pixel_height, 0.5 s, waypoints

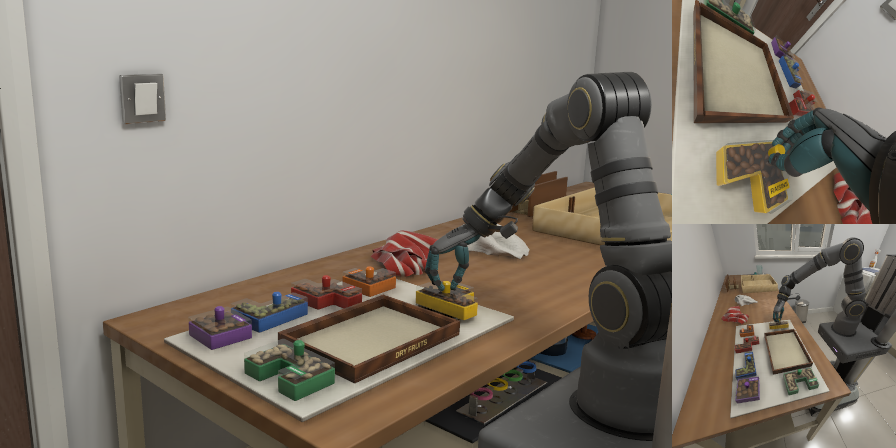R 206 433 1216, 0 100 0, -99 0 11, 8, tips 13 29 104, 20 49 105, 6 49 105. Base. Camera 498, 0 25 97, 100 -1 0

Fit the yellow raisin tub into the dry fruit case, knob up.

R411272099501561499492t501513495i498493498m499492497 B500500500
